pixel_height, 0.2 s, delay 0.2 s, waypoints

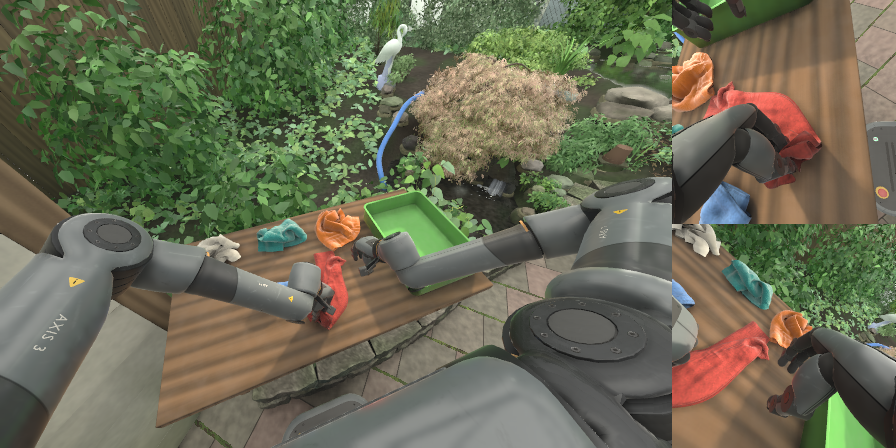R 86 613 395, 0 100 -1, -42 1 91, 45, tips 16 16 124, 26 77 125, 6 78 125, -15 78 121. L -55 705 272, -24 91 -34, -51 -42 -75, 3, tips 16 -33 125, 24 -54 125, 6 -53 126, -13 -49 122. Base. Camera 746, 0 73 68, 100 0 0

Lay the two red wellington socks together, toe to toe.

R362263133500500500501t500500500i500500500m500499500r500500500 L318311045492500505497t504471488i499515494m500510495r500501500
